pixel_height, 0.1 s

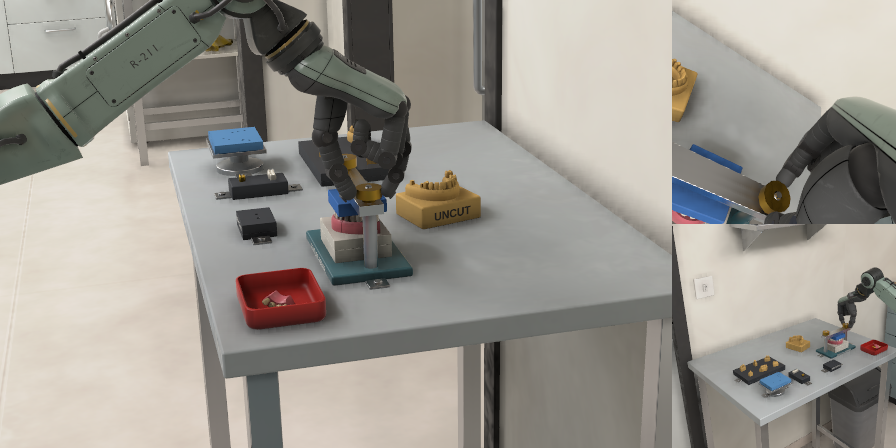R 19 383 1185, 1 100 -1, 100 -1 3, 13, tips 16 34 148, 21 79 150, 8 54 76, -13 52 68. Camera 495, -1 34 94, 100 4 0

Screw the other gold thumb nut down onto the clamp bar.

R367183112500500500507t502493501i499507500m500499505r500498504
